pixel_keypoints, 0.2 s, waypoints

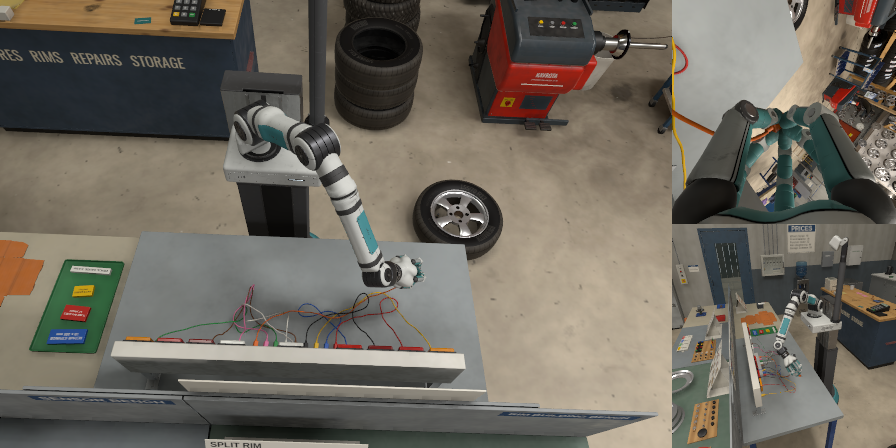R 266 154 1496, 59 3 81, 80 -15 -58, 5, tips 0 -16 145, 7 -7 139, 5 3 138, -4 8 140, -14 3 143. Base. Camera 2393, 4 -54 -84

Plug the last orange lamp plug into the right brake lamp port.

R561572477576573477586574471t500524484i482510485m488487485r511482484l531492478 B500500500
